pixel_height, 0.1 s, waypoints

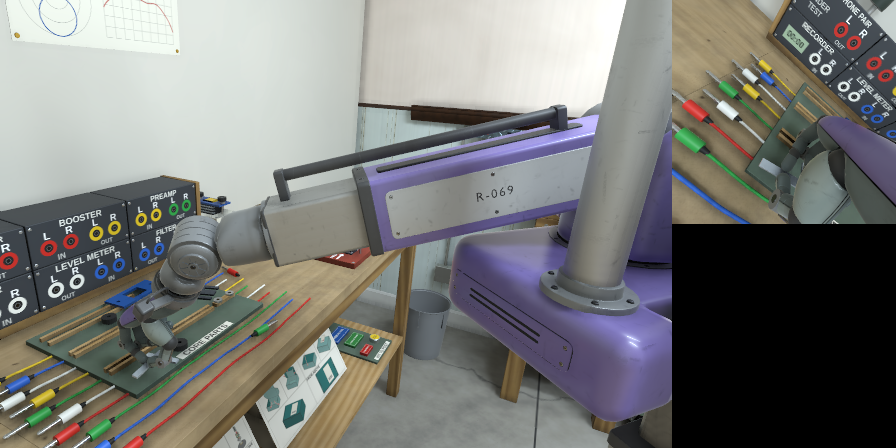R -262 432 558, 8 100 -4, -90 9 42, 0, tips 17 38 105, 20 55 103, 7 32 74, -8 28 68, -17 31 59. Base. Camera 466, 2 32 95, 100 -5 0

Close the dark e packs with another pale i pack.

R149365034500501500500t501504497i500497498m500500499r500500499l500500501 B500500500
